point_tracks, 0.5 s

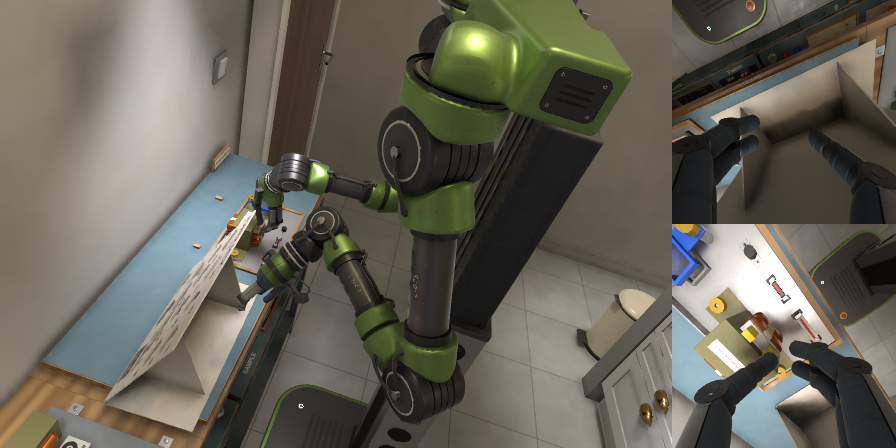R -200 -2 1352, -23 74 63, 66 60 -46, 12, tips 0 -15 146, 12 14 146, -12 14 147. L -176 162 1047, -52 60 61, -60 25 -76, 50, tips 0 34 145, 12 -33 147, -12 -33 147. Base. Camera 1021, 21 -75 -62
0: (269.4, 188.5, 1.277)
1: (259.5, 218.9, 1.360)
2: (266.4, 225.8, 1.345)
3: (0.000, -0.015, 0.146)
4: (0.012, 0.014, 0.146)
5: (-0.012, 0.014, 0.147)
10: (278.8, 268.0, 0.974)
11: (241.4, 304.2, 1.020)
12: (264.9, 292.4, 1.073)
13: (0.000, 0.034, 0.145)
14: (0.012, -0.033, 0.147)
15: (-0.012, -0.033, 0.147)
base: (0.000, 0.000, 0.000)

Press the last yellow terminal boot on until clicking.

0: (269.8, 182.0, 1.268)
1: (259.7, 212.8, 1.353)
2: (268.9, 221.6, 1.332)
3: (0.000, -0.025, 0.149)
4: (0.012, 0.016, 0.146)
5: (-0.012, 0.016, 0.147)
10: (277.4, 267.3, 0.975)
11: (240.2, 303.6, 1.021)
12: (263.9, 291.8, 1.074)
15: (-0.012, -0.034, 0.147)
